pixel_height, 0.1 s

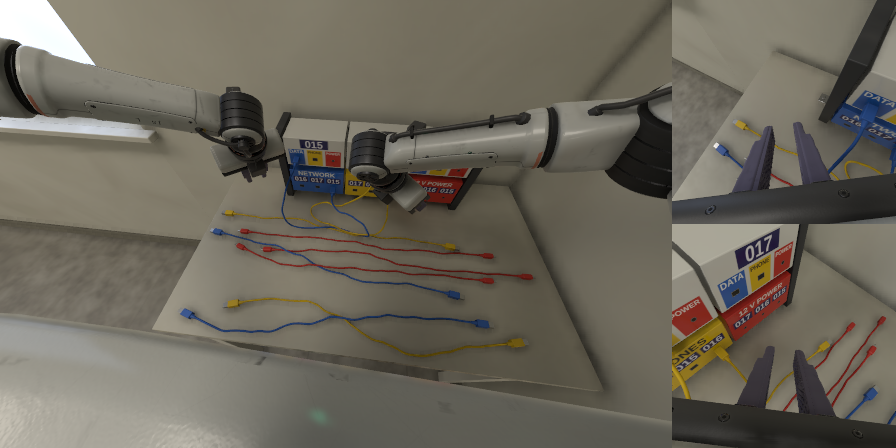R 197 416 373, 56 76 33, 50 0 -86, 27. L -210 396 447, -27 83 48, 87 0 49, 27. Base. Camera 577, 0 81 59, 100 0 0

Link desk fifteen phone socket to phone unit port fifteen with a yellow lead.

R425206149499516501500 L249179160498482499500 B500500500
